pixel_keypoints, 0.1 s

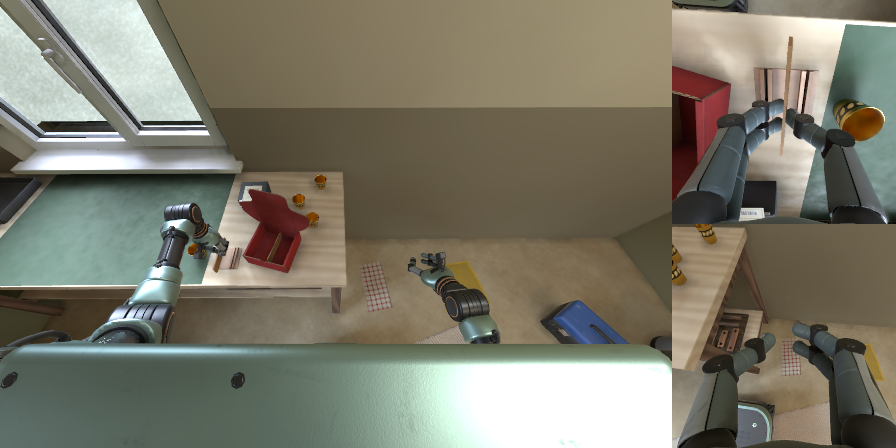R 279 120 749, -11 -30 95, 99 -13 8, 18, tips 0 -18 146, 12 17 146, -12 17 146. L -436 101 838, -1 53 85, -100 0 -1, 0, tips 0 8 145, 12 -6 146, -12 -6 146. Base. Head 0 57. Camera 847, 0 -53 -85

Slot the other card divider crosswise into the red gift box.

R601580500575553500588551501t500499499i500500500m500500500 L367514492380537493385537493t500476486i500521488m500521489 B500500500
